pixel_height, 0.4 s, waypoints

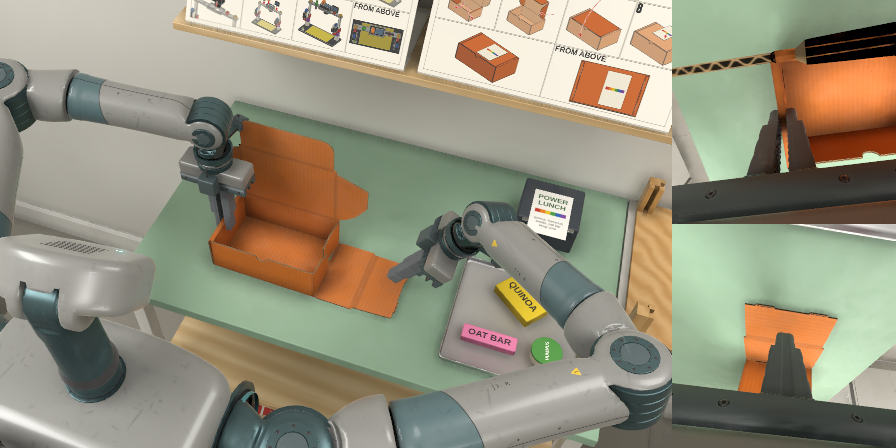R 126 1108 781, -51 84 20, -35 1 -94, 0. L -206 1091 895, 0 100 0, 94 0 -35, 9. Base. Camera 1157, 1 78 63, 100 -1 0

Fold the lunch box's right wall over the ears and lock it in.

R410291020495499491501 L222220064497500490491
